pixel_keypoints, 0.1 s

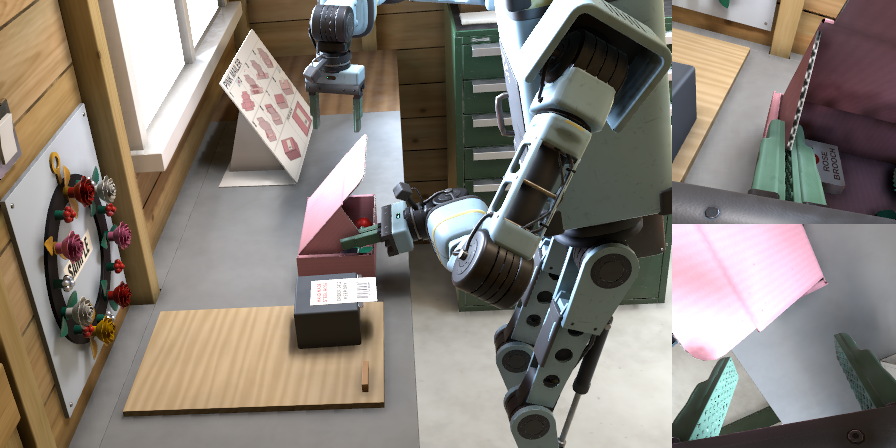R 2 -205 1782, 4 88 48, -96 -11 27, 76. L 22 33 1642, -94 26 20, 4 -50 86, 2. Base. Camera 920, -8 -87 -48

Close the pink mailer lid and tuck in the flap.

R488281473518365476472368472 L571501500511521498511528501 B500500500
